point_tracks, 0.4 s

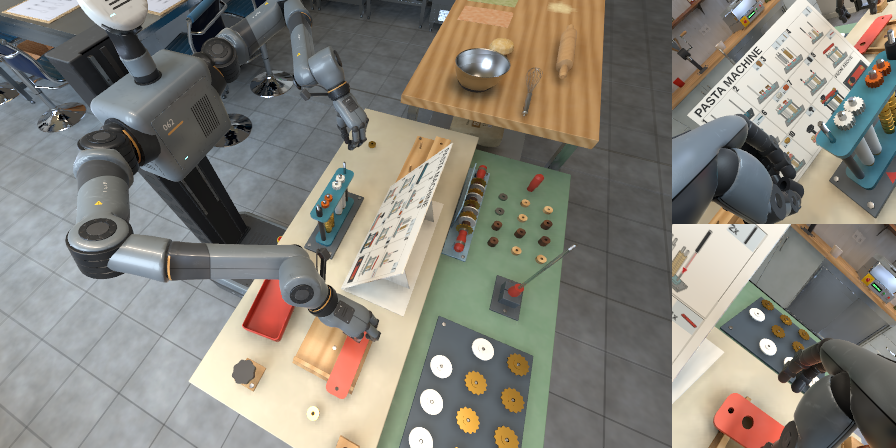R 41 234 710, 4 53 85, 90 34 -26, 70, tips 17 4 123, 27 90 125, 6 90 125, -13 40 67. L 45 -250 918, 5 53 85, -70 -59 41, 10, tips 17 -33 124, 25 -61 124, 6 -58 125, -13 -42 58. Base. Camera 857, -5 -53 -85
0: (352.8, 307.1, 0.609)
1: (335.4, 313.9, 0.722)
2: (370.3, 330.1, 0.699)
3: (0.017, 0.004, 0.123)
4: (0.027, 0.090, 0.125)
5: (0.006, 0.090, 0.125)
6: (-0.013, 0.040, 0.067)
10: (349.5, 107.6, 0.817)
11: (346.2, 138.8, 0.924)
12: (353.3, 143.5, 0.912)
13: (0.017, -0.033, 0.124)
14: (0.025, -0.061, 0.124)
15: (0.006, -0.058, 0.125)
16: (-0.013, -0.042, 0.058)
base: (0.000, 0.000, 0.000)

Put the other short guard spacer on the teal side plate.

0: (352.9, 307.2, 0.609)
1: (335.4, 314.0, 0.722)
2: (370.4, 330.2, 0.699)
3: (0.017, 0.004, 0.124)
4: (0.028, 0.090, 0.125)
10: (344.2, 113.6, 0.753)
11: (342.2, 147.4, 0.859)
12: (348.0, 150.1, 0.852)
13: (0.017, -0.043, 0.121)
14: (0.025, -0.057, 0.123)
15: (0.006, -0.051, 0.121)
16: (-0.013, -0.043, 0.057)
